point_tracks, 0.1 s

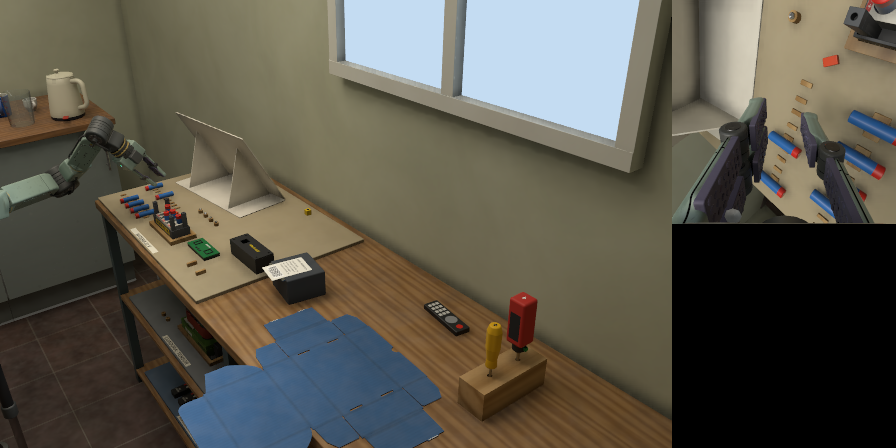R -598 -155 2193, 50 53 69, -46 83 -30, 29. Base. Camera 980, -3 -89 -45
0: (127.9, 154.3, 2.110)
1: (157.8, 170.0, 2.200)
2: (149.8, 182.0, 2.185)
base: (0.000, 0.000, 0.000)

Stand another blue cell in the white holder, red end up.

0: (132.5, 150.1, 2.147)
1: (156.7, 171.1, 2.239)
2: (150.5, 181.4, 2.209)
